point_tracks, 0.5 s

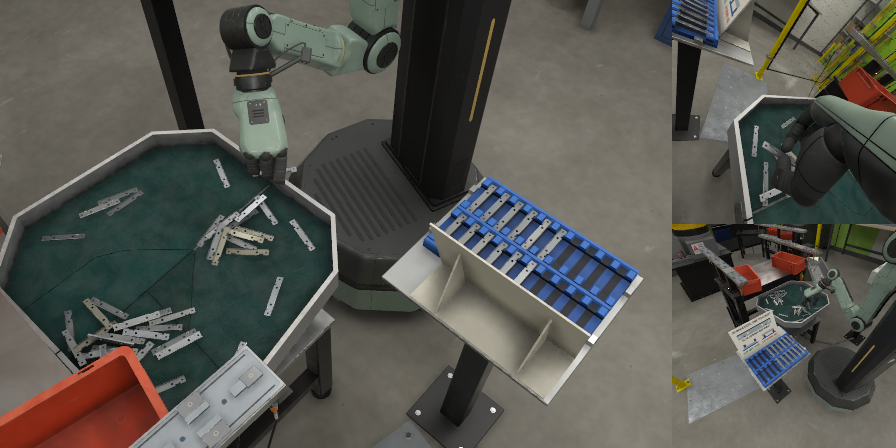R -111 -93 1172, 1 61 80, 14 79 -60, 0, tips 22 42 128, 25 68 130, 8 54 76, -14 51 68. Base. Camera 1010, -1 -58 -81
0: (269.0, 125.1, 1.077)
1: (274.5, 168.5, 1.179)
2: (275.4, 176.6, 1.166)
3: (0.022, 0.042, 0.128)
4: (0.025, 0.068, 0.130)
5: (0.008, 0.054, 0.076)
6: (-0.014, 0.051, 0.068)
base: (0.000, 0.000, 0.000)

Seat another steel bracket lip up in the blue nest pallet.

0: (339.8, 136.3, 1.046)
1: (339.2, 179.9, 1.147)
2: (342.9, 187.9, 1.136)
3: (0.023, 0.047, 0.126)
4: (0.025, 0.063, 0.128)
